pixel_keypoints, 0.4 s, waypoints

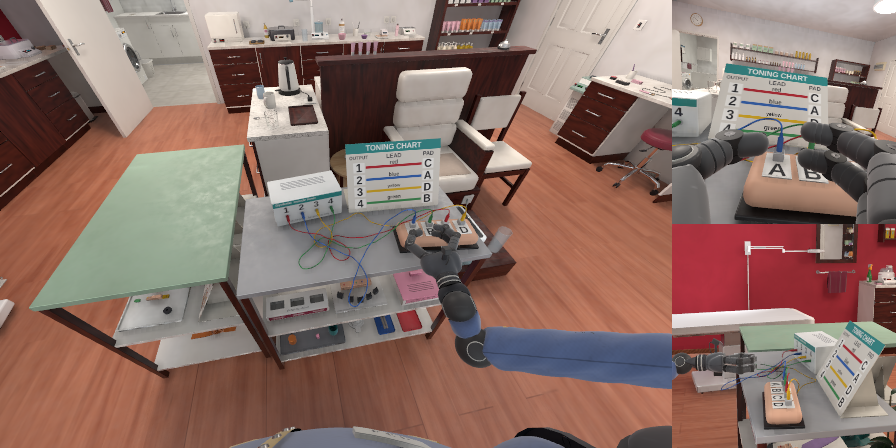R 293 18 815, -6 -73 68, 100 -9 -1, 30, tips 0 -27 158, 15 26 161, -15 26 161. Base. Camera 745, 0 -70 -71

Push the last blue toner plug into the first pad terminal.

done
